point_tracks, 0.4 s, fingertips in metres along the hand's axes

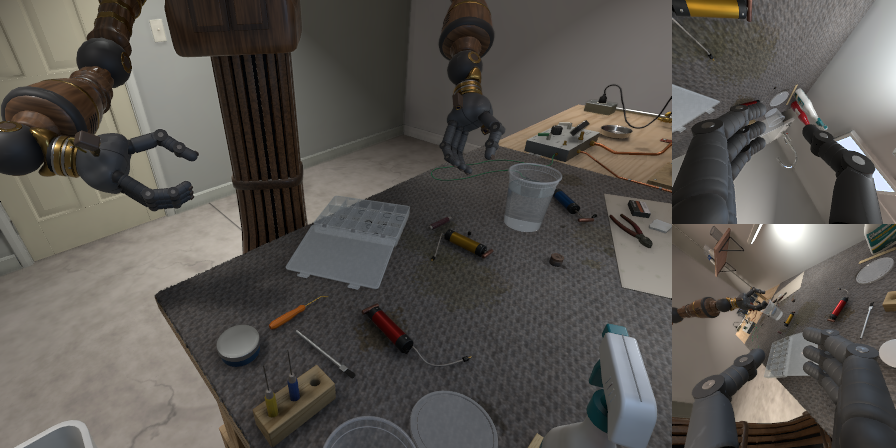R -244 -82 620, 96 11 27, -3 96 -27, 44, tips 0 -32 145, 23 30 146, 0 30 146, -23 30 146. L 283 -134 783, -4 93 -37, 66 -26 -71, 42, tips 0 31 145, 23 -29 147, 0 -29 147, -23 -29 147. Camera 543, -4 -85 -53
0: (100.1, 160.3, 0.587)
1: (186.4, 153.9, 0.628)
2: (180.9, 190.4, 0.611)
3 thumb: (0.000, -0.032, 0.145)
4 index: (0.023, 0.030, 0.146)
5 middle: (0.000, 0.030, 0.146)
6 ring: (-0.023, 0.030, 0.146)
10: (468.3, 108.8, 0.827)
11: (488.2, 151.1, 0.761)
12: (460.2, 162.7, 0.805)
13 thumb: (0.000, 0.031, 0.145)
14 index: (0.023, -0.029, 0.147)
15 middle: (0.000, -0.029, 0.147)
16 ring: (-0.023, -0.029, 0.147)

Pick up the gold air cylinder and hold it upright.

0: (136.7, 173.6, 0.620)
1: (211.8, 158.8, 0.618)
2: (210.4, 198.5, 0.625)
3 thumb: (0.000, -0.031, 0.145)
10: (463.5, 113.9, 0.834)
11: (495.2, 158.7, 0.791)
12: (464.7, 169.0, 0.814)
13 thumb: (0.000, 0.032, 0.145)
